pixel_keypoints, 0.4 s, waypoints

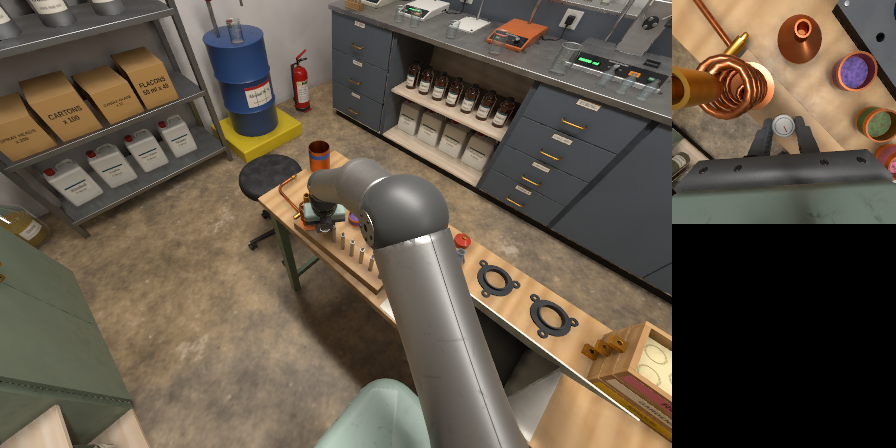R -34 12 859, -2 46 89, 99 -10 8, 30. Base. Head 46 53. Camera 765, 0 -60 -80

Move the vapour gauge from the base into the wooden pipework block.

R488479511482509510495506509 B500500500
